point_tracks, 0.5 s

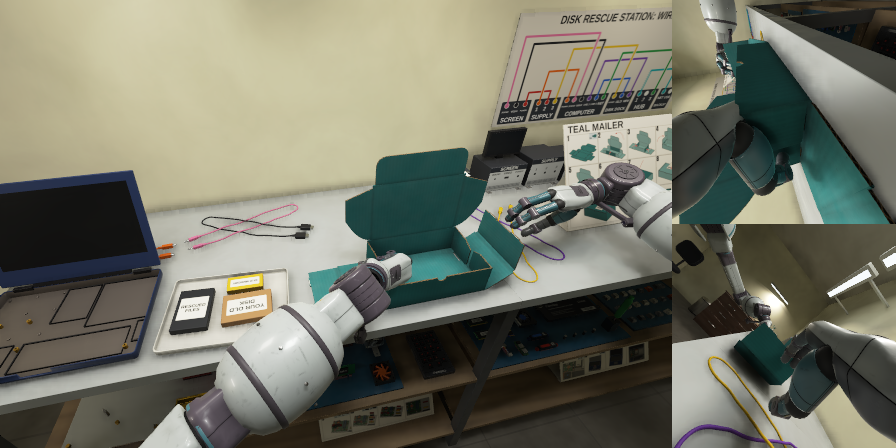R 476 5 837, -68 56 47, -70 -30 -65, 67, tips 22 14 153, 30 101 155, 6 101 155. L 98 93 811, -26 -14 96, -96 18 -23, 0, tips 24 -43 134, 28 -61 134, 8 -58 77. Base. Camera 586, -2 -81 -58
0: (569.4, 197.2, 0.780)
1: (526.8, 230.0, 0.865)
2: (515.6, 219.8, 0.809)
3: (0.022, 0.014, 0.153)
4: (0.030, 0.101, 0.155)
5: (0.006, 0.101, 0.155)
10: (395.5, 274.4, 0.696)
11: (370.7, 261.3, 0.808)
12: (378.2, 259.7, 0.813)
13: (0.024, -0.043, 0.134)
14: (0.028, -0.061, 0.134)
15: (0.008, -0.058, 0.077)
base: (0.000, 0.000, 0.000)

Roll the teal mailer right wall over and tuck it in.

0: (548.7, 201.3, 0.772)
1: (505.6, 231.7, 0.860)
2: (494.4, 222.3, 0.800)
10: (392.8, 280.9, 0.712)
11: (368.8, 262.7, 0.822)
12: (376.2, 261.0, 0.826)
13: (0.028, -0.064, 0.123)
14: (0.031, -0.047, 0.123)
15: (0.009, -0.057, 0.080)
